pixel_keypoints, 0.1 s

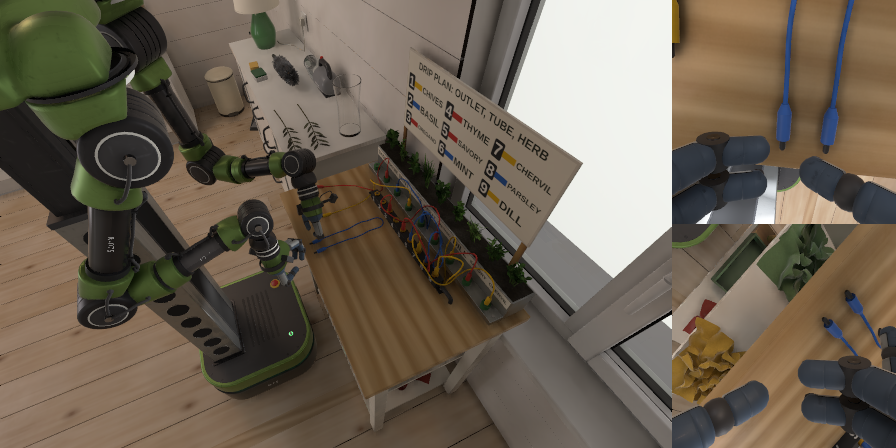R -106 113 919, 40 25 88, 17 -97 20, 18, tips 0 -18 129, 12 17 130, -12 17 130. L -69 25 1019, 2 66 75, 40 68 -61, 17, tips 0 18 130, 12 -17 130, -12 -17 130. Base. Camera 1608, -9 -64 -77

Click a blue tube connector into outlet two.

R438548500461565501463550499t500500500i500500500m500500500 L477478520482524516477508521t500500499i500500500m500500500 B500500500
